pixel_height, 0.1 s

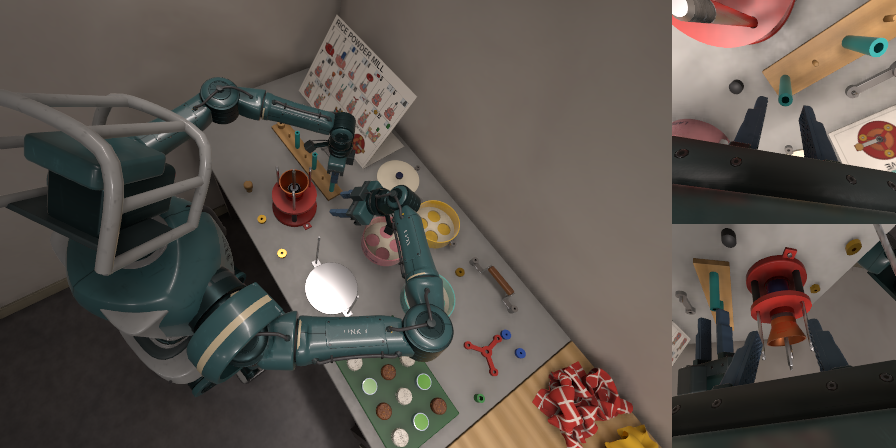R 87 833 458, -62 71 33, -46 0 -89, 52. L 81 906 604, 0 100 0, 16 0 99, 37. Base. Camera 1020, 8 90 43, 100 -9 0

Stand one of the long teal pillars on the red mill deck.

L334174103 B500500500
